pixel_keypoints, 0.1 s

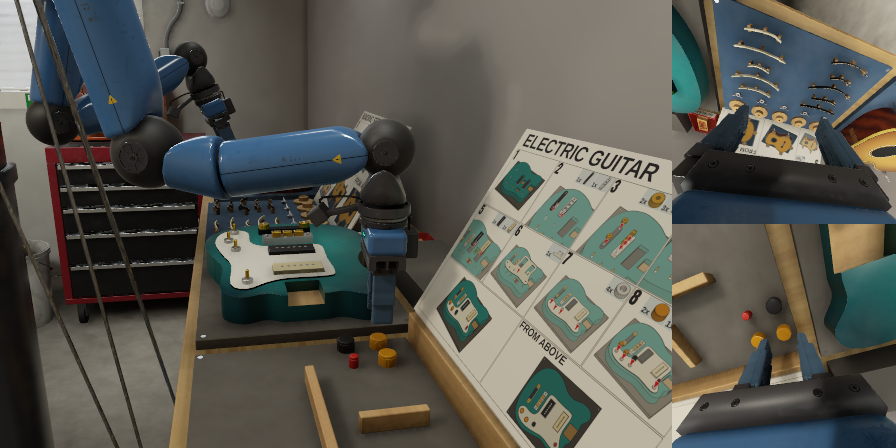R 61 117 770, -2 96 28, -6 -28 96, 37. L -251 -178 1318, 34 86 38, -33 -27 91, 94. Base. Camera 1260, 1 -96 -28

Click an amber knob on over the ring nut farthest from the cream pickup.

R545513505547647505537621504 L374317500 B500500500
